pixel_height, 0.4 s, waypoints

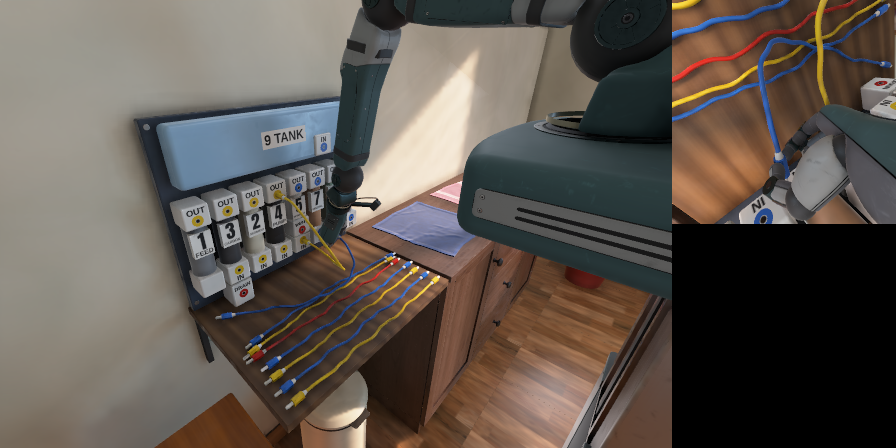R -9 449 812, 10 64 76, -57 67 -48, 2, tips 21 34 107, 18 58 108, 7 45 63. Camera 550, -1 45 89, 100 2 0

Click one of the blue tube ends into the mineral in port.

R331237098498492495498t501528477i507473478m500500500
